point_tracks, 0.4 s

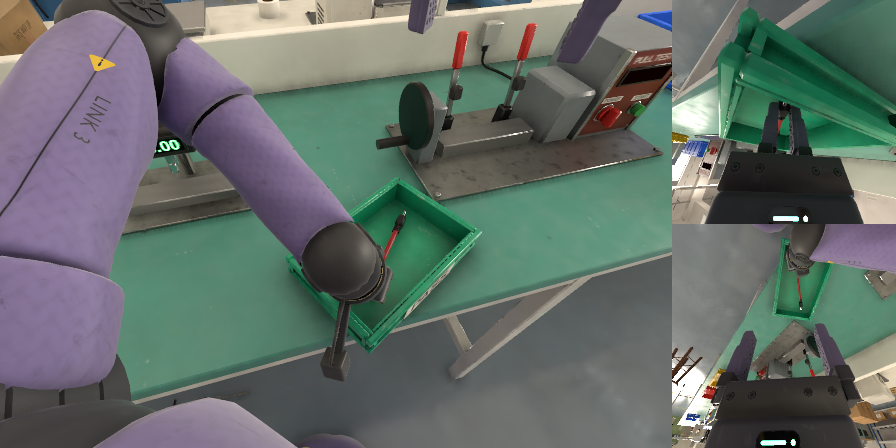R 84 -107 161, 0 63 78, -87 -39 31, 68. L 46 86 432, 24 32 92, -90 -28 34, 12. Camera 420, 0 -63 -78
0: (718.6, -617.1, 0.067)
1: (592.0, 32.2, 0.147)
2: (415.9, 2.3, 0.174)
10: (351.0, 268.6, 0.322)
11: (357.4, 280.4, 0.437)
12: (378.8, 288.4, 0.427)

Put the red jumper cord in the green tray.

0: (721.4, -620.1, 0.067)
1: (593.1, 32.2, 0.146)
2: (416.4, 2.2, 0.174)
10: (351.4, 271.8, 0.326)
11: (354.1, 281.0, 0.443)
12: (382.7, 291.6, 0.429)
